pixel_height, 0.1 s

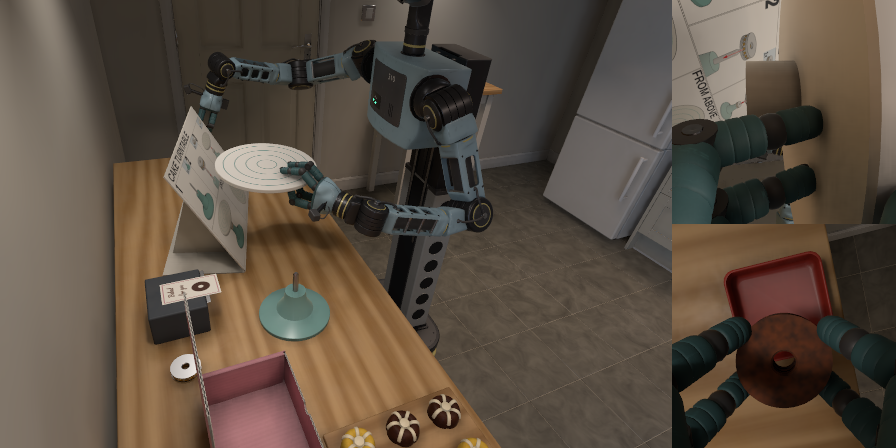R -405 572 1352, -34 94 -7, -18 1 98, 35, tips 18 -25 130, 19 26 131, -19 26 131, -19 -26 131. L -79 488 884, -91 -16 39, 15 -99 -6, 6, tips 19 33 131, 19 11 113, -19 11 113, -19 32 131. Base. Camera 696, 4 56 82, 100 -8 0

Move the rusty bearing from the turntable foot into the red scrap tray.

R200134105502500493485t499514496i501475491m501475491r501525491 L286179209501500501494t500499500i500508493m500508493r500496499 B500500500
